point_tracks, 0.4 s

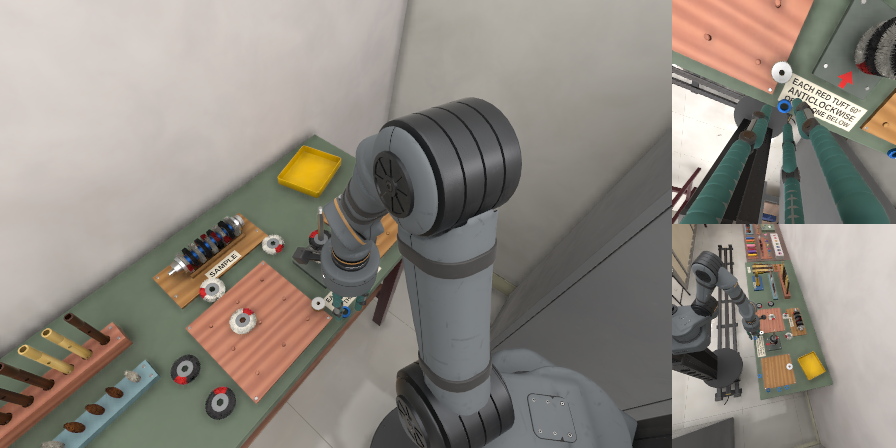R 21 171 732, -2 60 80, -46 -71 53, 38. Base. Camera 726, 2 -60 -80
0: (347.3, 276.5, 0.637)
1: (351.4, 315.3, 0.717)
2: (338.3, 292.4, 0.748)
base: (0.000, 0.000, 0.000)

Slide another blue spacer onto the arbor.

0: (347.3, 277.8, 0.640)
1: (351.3, 316.0, 0.721)
2: (338.2, 293.1, 0.752)
